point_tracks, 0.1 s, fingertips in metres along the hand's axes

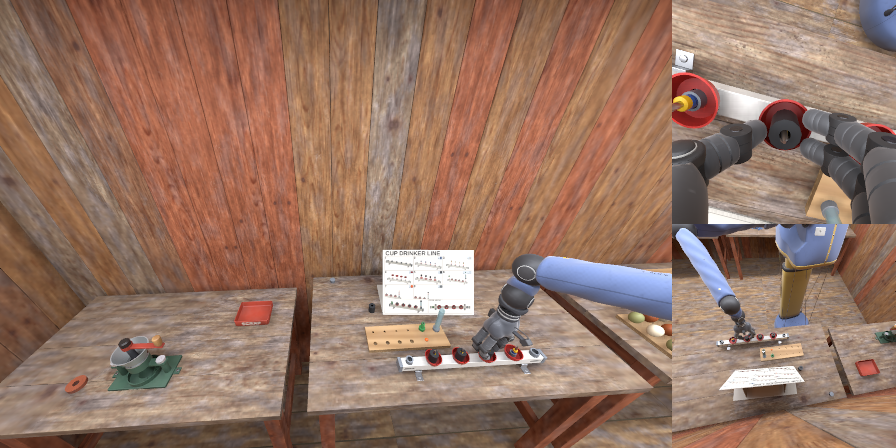R 550 447 801, 2 88 48, -97 14 -22, 32, tips 0 -28 177, 15 27 178, -15 27 178. Base. Camera 887, -1 -87 -50
0: (500.1, 325.8, 0.744)
1: (494.8, 346.1, 0.807)
2: (482.9, 349.9, 0.795)
3 thumb: (0.000, -0.028, 0.177)
4 index: (0.015, 0.027, 0.178)
5 middle: (-0.015, 0.027, 0.178)
base: (0.000, 0.000, 0.000)

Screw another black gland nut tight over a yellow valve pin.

0: (499.6, 325.8, 0.744)
1: (491.4, 343.4, 0.816)
2: (485.6, 352.5, 0.787)
4 index: (0.015, 0.026, 0.178)
